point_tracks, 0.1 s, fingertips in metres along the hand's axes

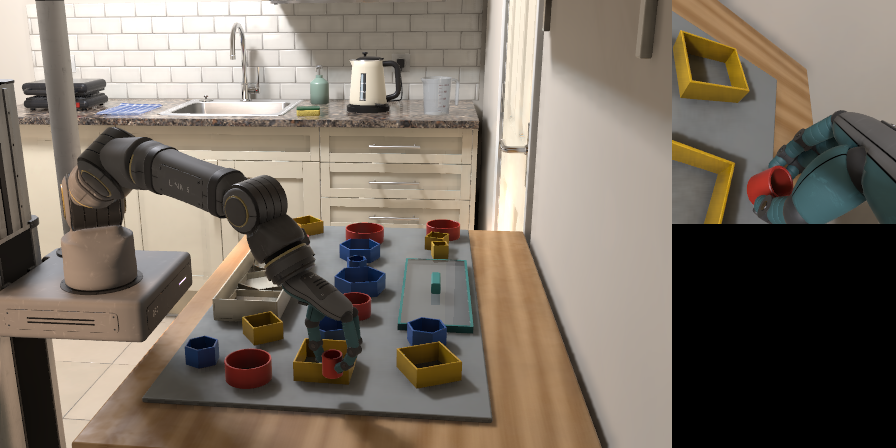R -4 168 936, 1 96 29, 82 15 -54, 21, tips 13 21 104, 18 55 105, 4 55 105. Base. Camera 487, -1 -96 -28
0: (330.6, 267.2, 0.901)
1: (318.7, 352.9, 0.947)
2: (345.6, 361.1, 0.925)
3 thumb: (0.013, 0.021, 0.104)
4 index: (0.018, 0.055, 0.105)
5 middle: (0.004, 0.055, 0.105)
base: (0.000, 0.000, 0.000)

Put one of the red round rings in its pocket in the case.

0: (320.5, 234.1, 0.945)
1: (313.2, 319.6, 0.984)
2: (331.1, 322.6, 0.974)
3 thumb: (0.014, 0.026, 0.103)
4 index: (0.017, 0.051, 0.104)
5 middle: (0.004, 0.054, 0.105)
